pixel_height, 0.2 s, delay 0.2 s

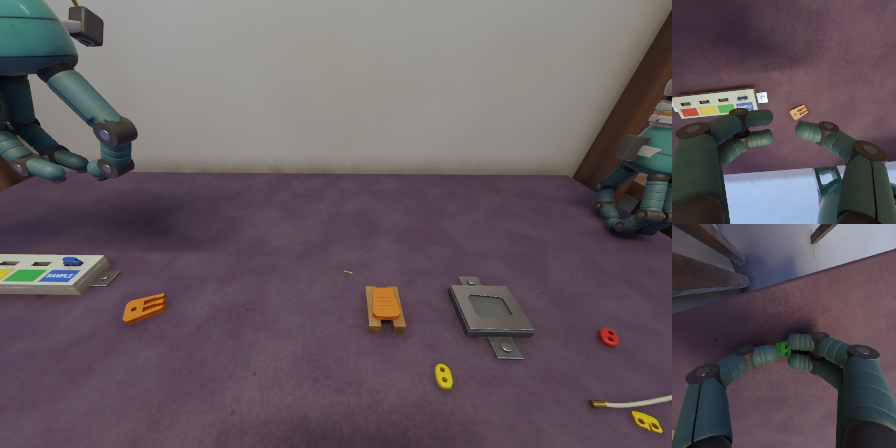R 437 238 325, -3 99 -10, -22 -10 -97, 9, tips 0 -15 129, 12 11 131, -12 11 131. L -235 107 222, 1 100 -1, 98 -1 -17, 22, tips 0 20 129, 12 -19 130, -12 -19 130. Base. Head 0 36. Camera 240, 0 59 81, 100 0 0

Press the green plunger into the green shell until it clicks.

R612225000505500499491t500514492i500488494m500488494 L088177133500500500501t500500499i500500500m500500500 B500500500 E500499
